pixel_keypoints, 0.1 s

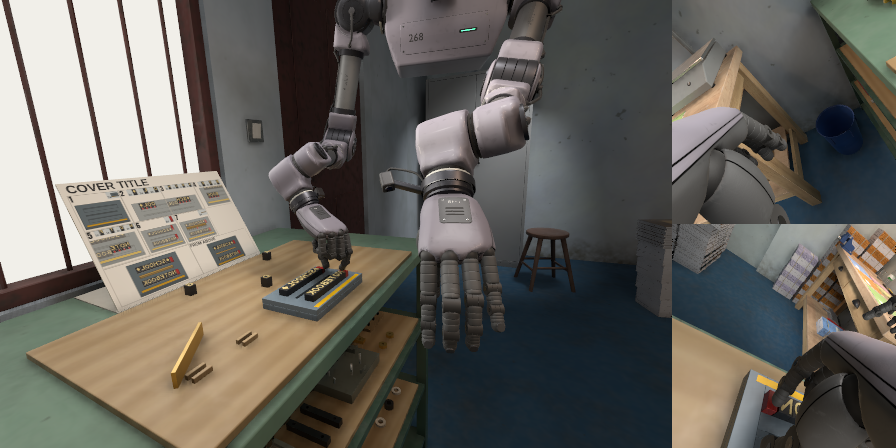R -5 90 702, 7 98 20, 74 9 -67, 15, tips 15 24 124, 22 65 124, 5 44 74, -11 40 66, -27 38 59. L 120 104 382, 5 98 21, 24 -21 95, 96, tips 15 12 123, 26 -105 124, 5 -106 125, -16 -106 122, -40 -102 103. Base. Camera 292, -5 -98 -21

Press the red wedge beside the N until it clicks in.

R493481504489558508503563502t500499500i500506502m500500500r500500500l500500500 L600480501 B500500500
